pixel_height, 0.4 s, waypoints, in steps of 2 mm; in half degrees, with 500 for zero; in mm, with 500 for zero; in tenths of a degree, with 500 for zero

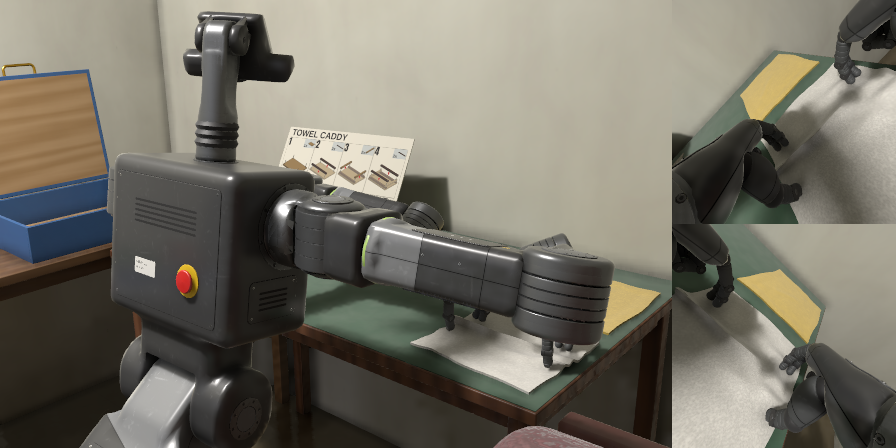R 358 565 1100, 0 100 0, 59 0 81, 60, tips 15 9 124, 24 84 126, 6 84 126, -10 41 66, -22 40 59. L 227 564 1237, 0 100 0, -83 0 -56, 58, tips 15 -11 124, 23 -83 125, 6 -84 125, -10 -41 66, -21 -39 59. Base. Camera 1349, -1 29 96, 100 3 0

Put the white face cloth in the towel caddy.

R557348392502499499492t500504500i500498500m500498499r500499500l500500501 L465317393501499498490t500494500i500504500m500504501r500500499l500501500 B500500500
